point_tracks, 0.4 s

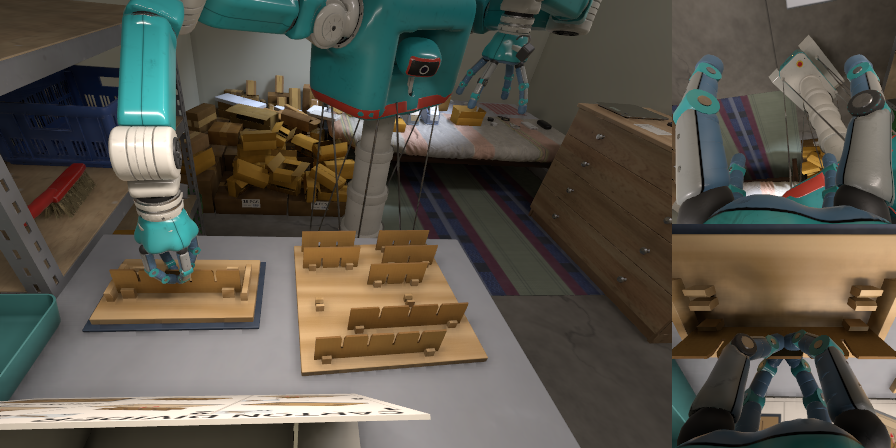R -259 83 564, -9 81 58, 77 43 -48, 2, tips 0 -8 122, 8 0 123, 0 7 122, -7 0 122. L 333 -271 746, -9 81 59, -74 34 -58, 126, tips 0 73 123, 73 0 123, 0 -73 123, -73 0 123. Base. Camera 486, 9 -81 -58
0: (161.5, 213.0, 0.494)
1: (172.9, 270.1, 0.569)
2: (180.2, 276.8, 0.559)
3: (0.000, -0.008, 0.122)
4: (0.008, 0.000, 0.123)
5: (0.000, 0.007, 0.122)
6: (-0.007, 0.000, 0.122)
10: (510.2, 35.5, 0.676)
11: (471.3, 102.3, 0.704)
12: (504.1, 93.8, 0.788)
13: (0.000, 0.073, 0.123)
14: (0.073, 0.000, 0.123)
15: (0.000, -0.073, 0.123)
16: (-0.073, 0.000, 0.123)
base: (0.000, 0.000, 0.000)

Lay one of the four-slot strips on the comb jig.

0: (162.7, 216.5, 0.497)
1: (174.1, 273.1, 0.572)
2: (180.7, 279.2, 0.562)
3: (0.000, 0.005, 0.114)
4: (-0.014, 0.000, 0.108)
5: (0.000, -0.013, 0.108)
6: (0.013, 0.000, 0.108)
